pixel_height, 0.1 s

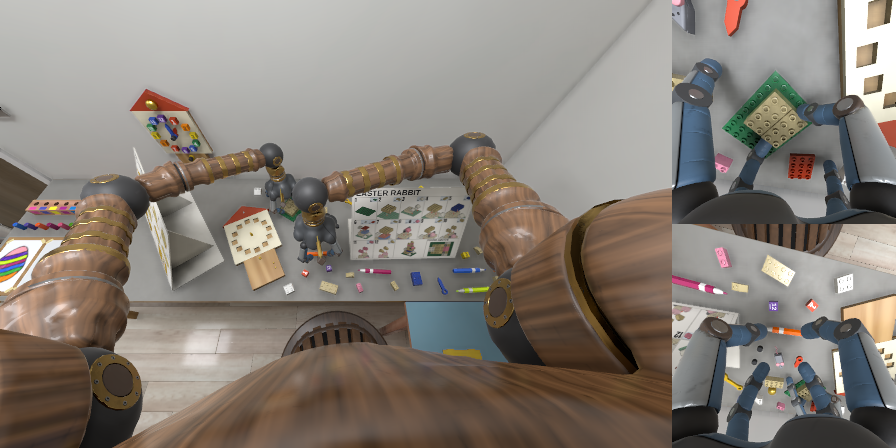R -59 698 313, 0 100 0, -83 0 55, 72, tips 0 -46 179, 46 0 179, 0 46 178, -46 0 179. L -215 830 570, 2 100 -3, -53 -2 -85, 56, tips 0 38 176, 115 0 177, 1 -38 176, -115 0 177. Base. Camera 856, 0 87 49, 100 0 0

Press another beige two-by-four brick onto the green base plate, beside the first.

R317244157500500500501t500500500i500500500m499500500r500500500 L288207002502501499485t500473488i500500500m500538481r500500500 B500500500
